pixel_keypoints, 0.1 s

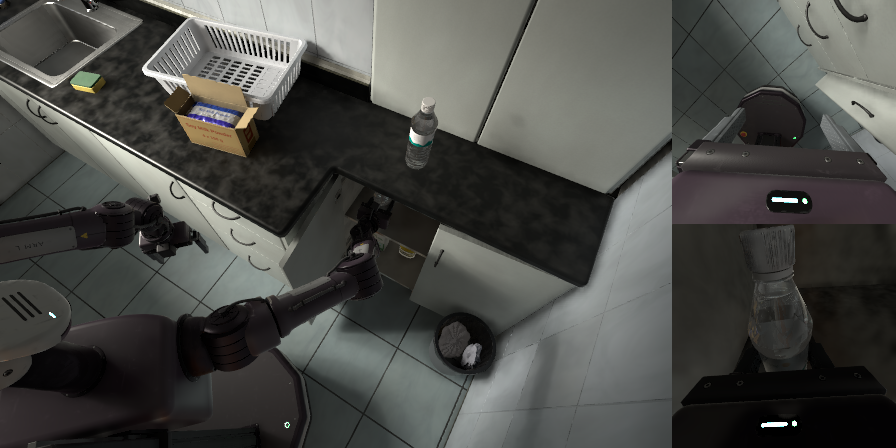R 172 -85 1313, 42 -60 68, 90 35 -25, 58. L -412 80 972, 5 48 88, 97 -23 6, 110. Camera 1665, -6 -48 -88

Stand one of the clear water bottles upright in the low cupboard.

R534493500533457503559471498 L326512500371534500323551500
